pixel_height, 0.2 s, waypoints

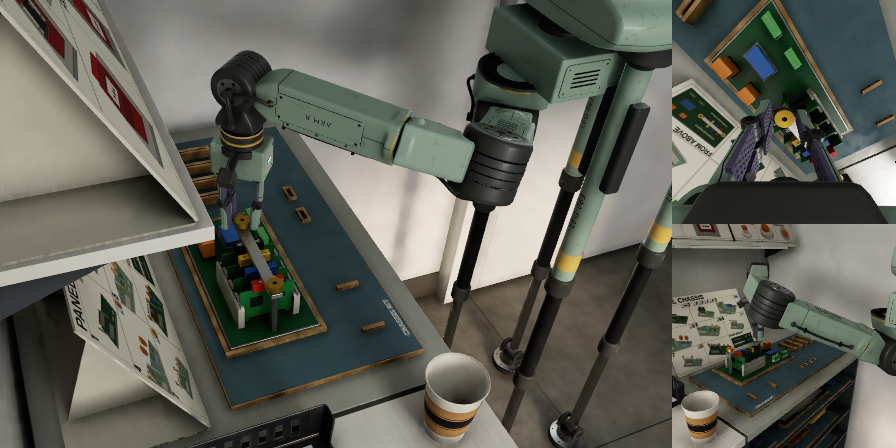R -89 794 951, 0 100 0, 98 0 -22, 30. Base. Camera 932, 5 64 76, 100 -8 0

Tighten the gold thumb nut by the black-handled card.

R241214137500438500500
